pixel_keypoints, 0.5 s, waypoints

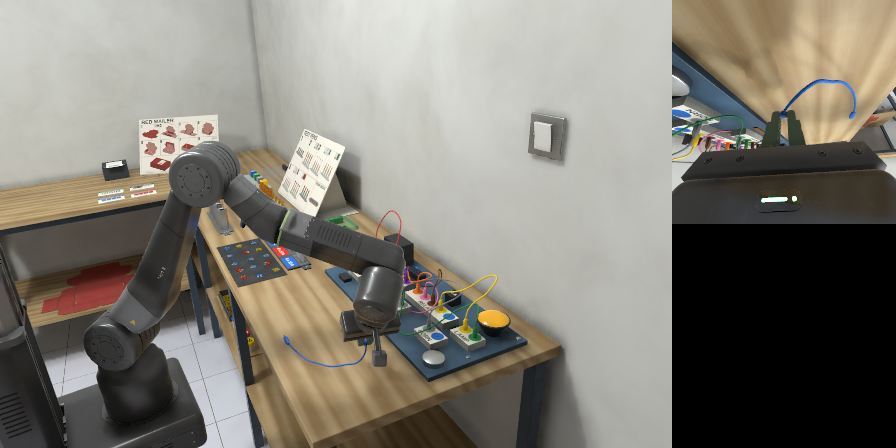R 61 245 1039, -5 54 84, -98 13 -14, 10. Base. Camera 1483, -6 -92 -38

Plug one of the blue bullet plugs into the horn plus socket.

R551579536547643500541649492 B500500500
